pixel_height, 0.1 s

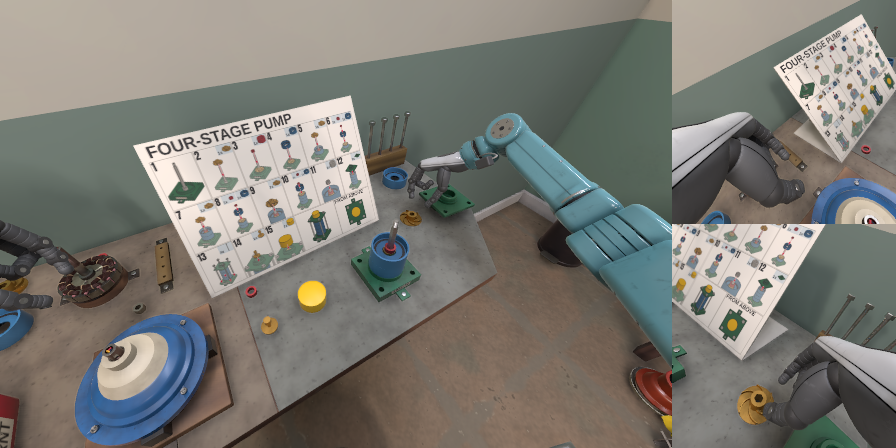R 216 421 502, -25 94 -24, -70 0 72, 18, tips 15 24 124, 15 70 125, 6 44 75. L -357 279 170, 34 94 7, 20 0 -98, 19, tips 15 -23 124, 15 -70 125, 7 -43 74. Base. Camera 482, 0 72 70, 100 0 0

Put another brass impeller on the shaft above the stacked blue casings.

R417202048500500499499t500500500i500500500m500500500 Lt500501500i500500500m500500500 B500500500
